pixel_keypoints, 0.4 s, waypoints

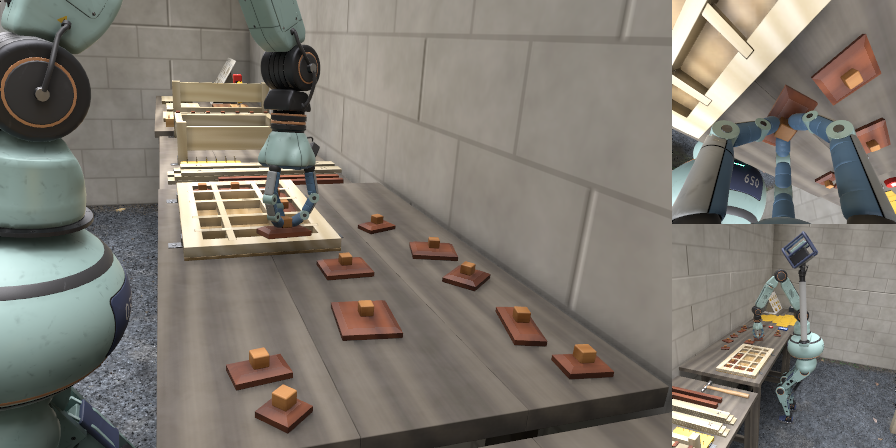R -88 -8 967, -6 98 19, 56 19 -80, 15, tips 0 -14 143, 14 6 144, -15 7 144. Base. Camera 388, 4 -95 -32

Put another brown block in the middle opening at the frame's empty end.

R430376580426472570429474582t500511494i471492481m528491481 B500500500
